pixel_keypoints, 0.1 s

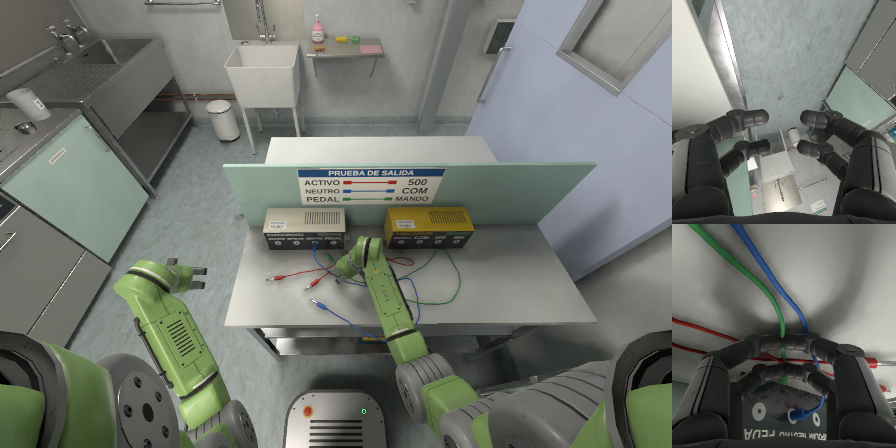R 20 161 888, -26 34 90, -73 54 -42, 0, tips 18 -6 131, 18 5 131, -18 5 131, -18 -5 131. L -429 144 709, -31 13 94, -95 -13 -30, 30, tips 19 23 131, 18 -23 131, -18 -23 131, -18 23 131. Base. Head 0 52. Camera 807, 0 -61 -79

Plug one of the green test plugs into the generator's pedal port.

R516556498t500515489i500477482m500477481r500523481 L333581500338575502354576498t500500500i500500500m500500499r500500499 B500500500
